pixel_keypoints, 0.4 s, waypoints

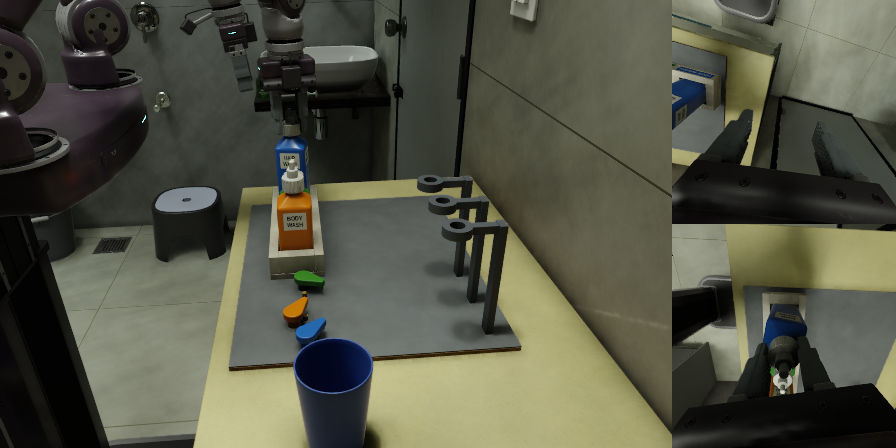R -85 -185 988, 2 88 48, 95 -16 25, 34. L -198 -312 1151, 16 86 49, -17 -46 87, 73. Base. Camera 1420, -2 -88 -47

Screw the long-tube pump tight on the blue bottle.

R449253500443354499466349500 L395200500 B500500500
